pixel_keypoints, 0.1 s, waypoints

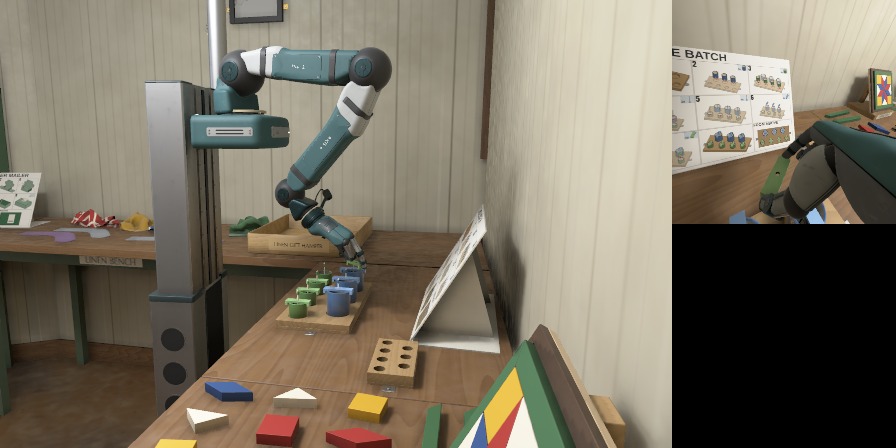R 48 93 1282, 45 79 42, 52 15 -84, 36, tips 15 12 124, 15 82 125, 6 45 63. Base. Camera 456, 0 -99 -17

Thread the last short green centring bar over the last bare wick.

R486490561497539561508543578t500511499i501489499 B501500500
